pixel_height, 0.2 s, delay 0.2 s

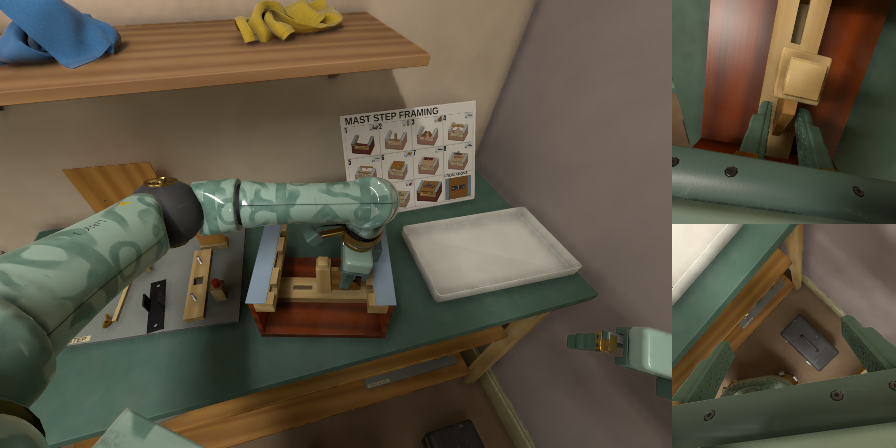R 417 443 159, 14 91 40, 94 1 -34, 110. L 19 509 342, -17 98 1, 2 -1 100, 25. Base. Head 20 46. Camera 586, 0 72 69, 100 0 0

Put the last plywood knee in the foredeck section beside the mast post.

R621355143 L342263119499500499500 B500500500
